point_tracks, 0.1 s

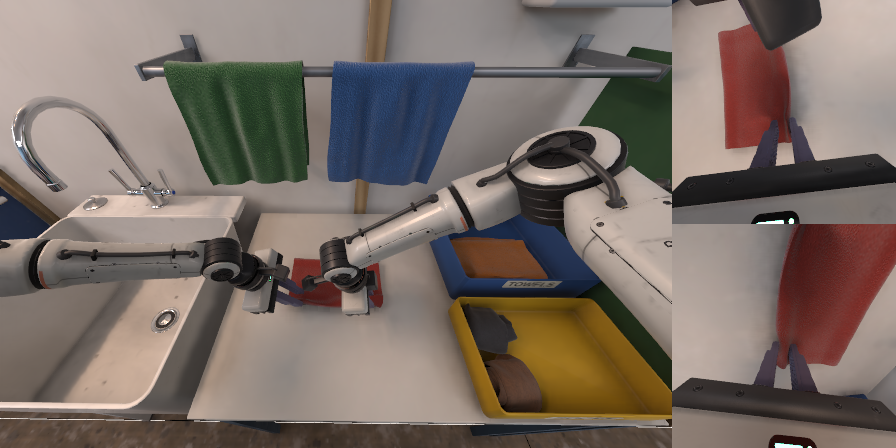R 86 197 591, 32 52 79, 1 -84 54, 20. L -102 194 593, 38 51 77, -2 84 -54, 21. Base. Head 0 45. Camera 1360, 0 -71 -71
0: (356.6, 283.9, 0.495)
1: (368.0, 305.6, 0.580)
2: (367.0, 290.1, 0.601)
10: (269.0, 282.2, 0.501)
11: (295.6, 304.1, 0.582)
12: (297.4, 288.4, 0.604)
base: (0.000, 0.000, 0.000)
head: (0.000, 0.787)

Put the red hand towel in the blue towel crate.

0: (356.5, 282.9, 0.497)
1: (367.8, 303.9, 0.582)
2: (367.0, 290.4, 0.602)
10: (269.8, 281.1, 0.503)
11: (296.2, 302.0, 0.586)
12: (297.8, 288.3, 0.605)
head: (0.002, 0.787)
